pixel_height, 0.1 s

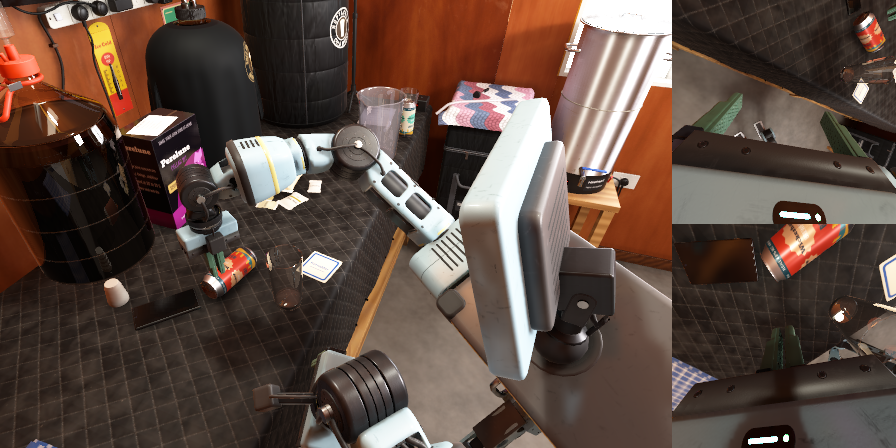R -259 630 661, 0 100 0, 79 0 61, 6. L -39 572 315, -31 86 41, 22 -36 91, 110. Camera 789, 0 61 79, 100 0 0

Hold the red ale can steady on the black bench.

R216268159500500500540 L309406217
